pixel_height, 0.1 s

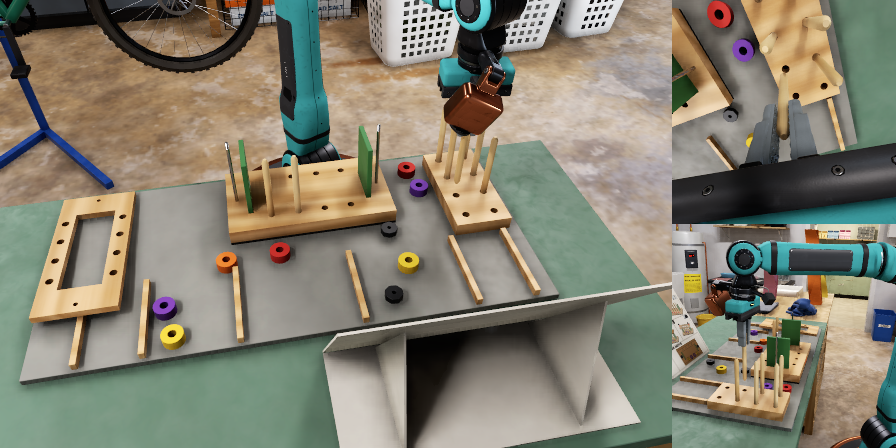R 218 555 807, 0 100 0, 100 0 4, 11. Camera 749, -1 70 72, 100 1 0

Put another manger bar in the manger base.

R449091269500500500489
